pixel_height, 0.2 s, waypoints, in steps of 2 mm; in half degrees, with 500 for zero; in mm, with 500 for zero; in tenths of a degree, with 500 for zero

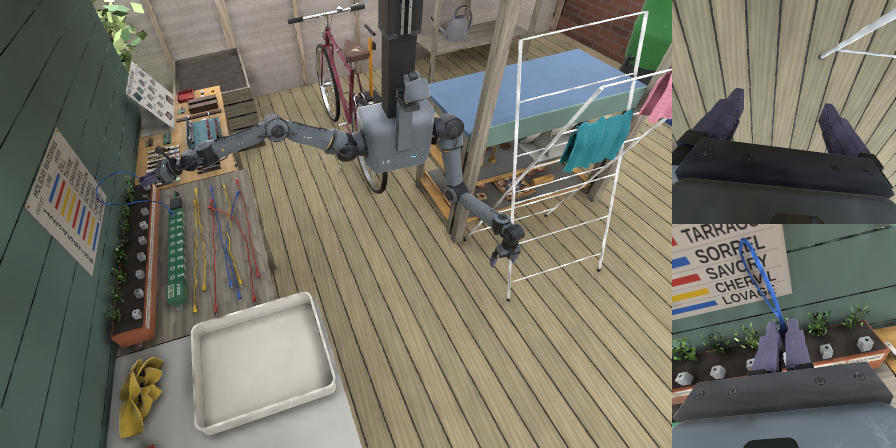R -853 938 1156, -94 25 -22, -23 0 97, 12. L 674 1534 1100, 0 100 0, 98 0 21, 94. Base. Camera 1976, -6 74 67, 100 9 0

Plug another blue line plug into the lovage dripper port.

R143180515500500503489 L502261221 B500500500
